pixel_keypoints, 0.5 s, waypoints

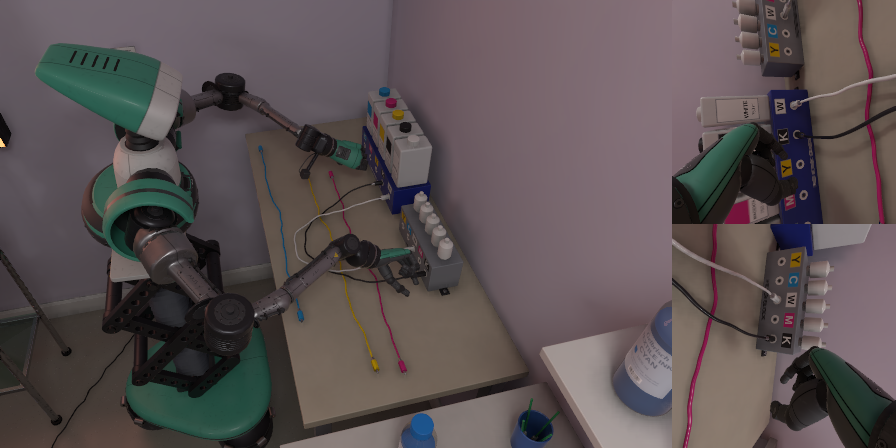R 186 155 1315, 58 80 15, 59 -55 59, 16, tips 15 25 124, 15 69 126, 6 43 74, -10 40 66, -22 39 60. L 68 -188 1665, 33 5 94, -88 -34 32, 16, tips 15 -25 125, 15 -69 126, 6 -44 74, -10 -40 66, -21 -39 60. Base. Camera 1138, -1 -71 -70

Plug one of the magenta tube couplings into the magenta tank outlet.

R568595459574673442590665434t500499500i500500500m500500500r500500499l500500500 L511395542500400538514398547t500500500i500501500m500500499r500500500l500499499 B500500500
